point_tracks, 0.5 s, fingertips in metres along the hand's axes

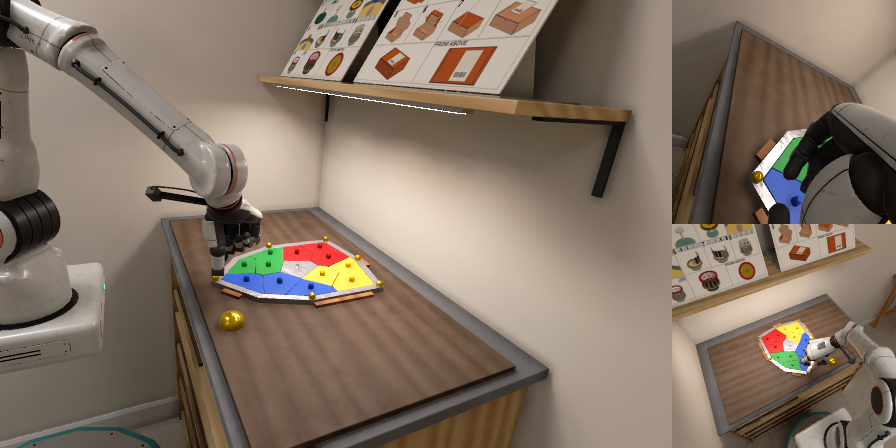R -250 95 888, -9 92 38, -6 -38 92, 16, tips 24 40 155, 25 94 156, 8 62 106, -14 57 94, -30 55 85. Base. Camera 482, 9 -94 -33
0: (221.1, 215.4, 0.843)
1: (220.5, 269.8, 0.871)
2: (223.7, 261.9, 0.905)
3 thumb: (0.024, 0.040, 0.155)
4 index: (0.025, 0.094, 0.156)
5 middle: (0.008, 0.062, 0.106)
6 ring: (-0.014, 0.057, 0.094)
7 little: (-0.030, 0.055, 0.085)
base: (0.000, 0.000, 0.000)

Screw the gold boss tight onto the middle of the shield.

0: (222.1, 215.4, 0.839)
1: (221.3, 270.0, 0.867)
2: (225.1, 262.2, 0.900)
4 index: (0.025, 0.093, 0.156)
6 ring: (-0.015, 0.057, 0.093)
